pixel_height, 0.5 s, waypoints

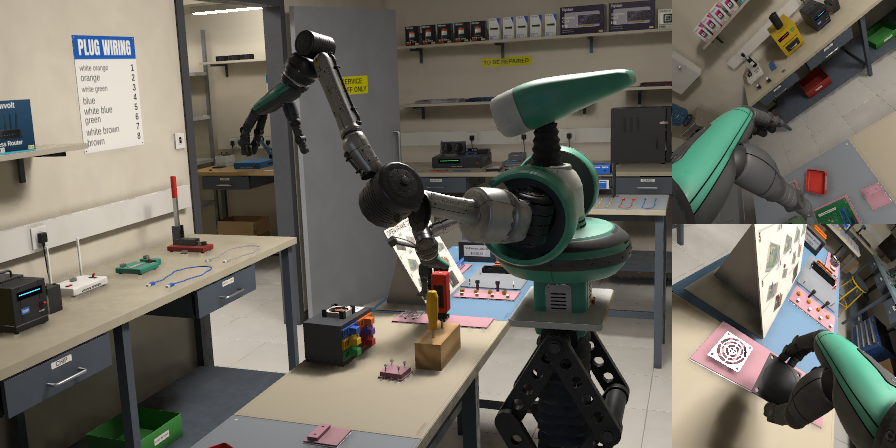R 245 657 2424, -3 100 2, 41 -1 91, 56, tips 15 11 124, 23 83 126, 6 82 125, -10 41 57, -21 41 52. L -126 138 1666, 0 100 0, 92 0 -40, 96, tips 15 12 123, 21 -106 124, 4 -106 125, -13 -107 122, -28 -104 102. Base. Camera 763, -1 18 98, 100 6 0

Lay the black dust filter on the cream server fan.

R405268197503503506485t500507500i500498500m500495499r499503498l500500500 L276148624 B500500500
